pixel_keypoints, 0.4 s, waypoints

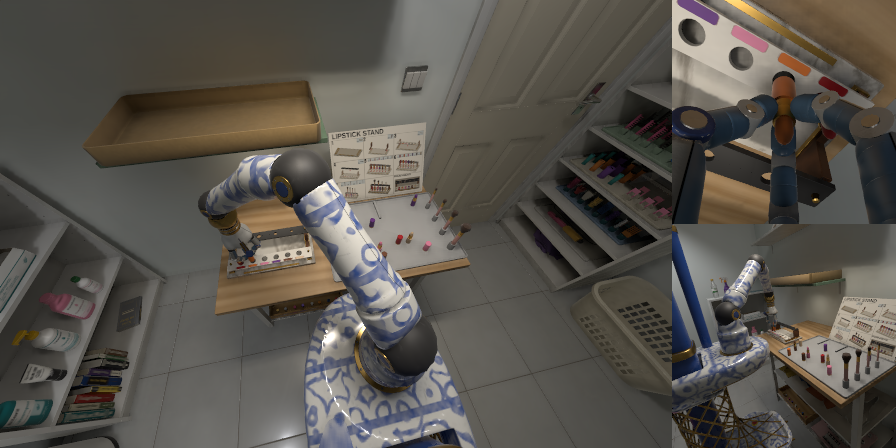R -304 99 769, 1 59 81, -98 16 -11, 10, tips 0 -13 146, 12 7 146, -11 6 147. Base. Head -11 54. Camera 771, 0 -59 -80

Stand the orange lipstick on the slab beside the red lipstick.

R399513508415541506409542508t500509495i488494493m511492494 E500500
